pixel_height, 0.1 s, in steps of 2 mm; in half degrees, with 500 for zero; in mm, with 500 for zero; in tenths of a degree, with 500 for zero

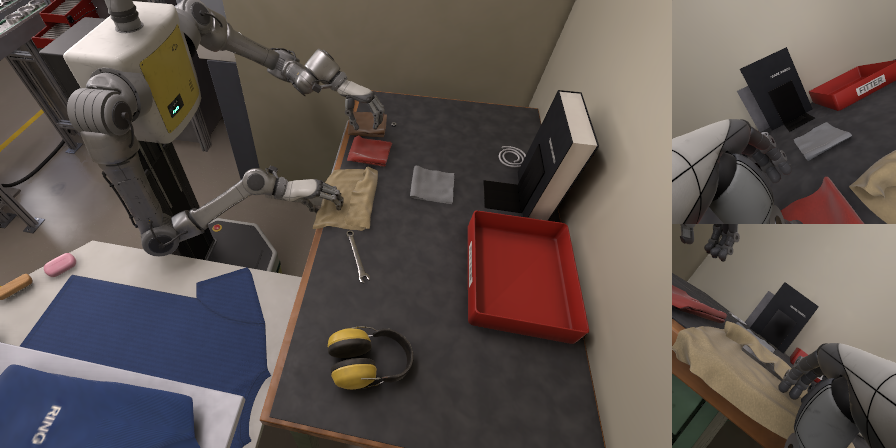R -34 911 798, 56 82 -5, 82 -57 -6, 69, tips 12 9 134, 25 93 135, 6 95 135, -11 93 131. L 90 788 1037, 24 93 -29, -92 31 25, 50, tips 13 -18 134, 25 -83 135, 6 -83 135, -11 -85 131. Base. Camera 1820, -1 78 62, 100 1 0

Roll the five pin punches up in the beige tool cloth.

R326205453500500502485t500500500i500497500m500492500r500500500 L365124516t500500500i500501500m500500500r500500500 B500500500
